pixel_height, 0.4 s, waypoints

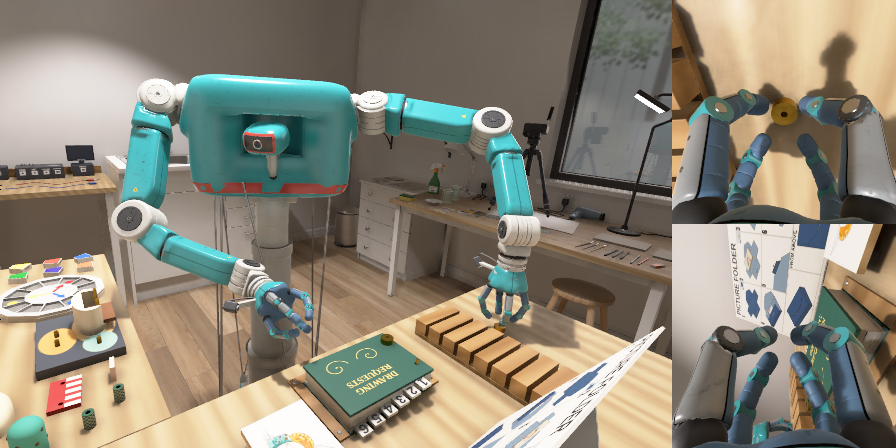R -46 368 590, 64 3 -77, 48 77 43, 20, tips 0 -17 123, 17 0 123, 0 17 123, -17 0 123. L 415 441 778, 0 100 0, 23 0 97, 38, tips 0 26 122, 25 0 122, 0 -25 123, -26 0 122. Base. Camera 477, 1 29 96, 100 -5 0

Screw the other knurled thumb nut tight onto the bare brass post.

R300322109500499500499t500500500i500500500m500500499r500500500 L499320022500501500490t500496501i496500500m500506501r504500500 B500500500
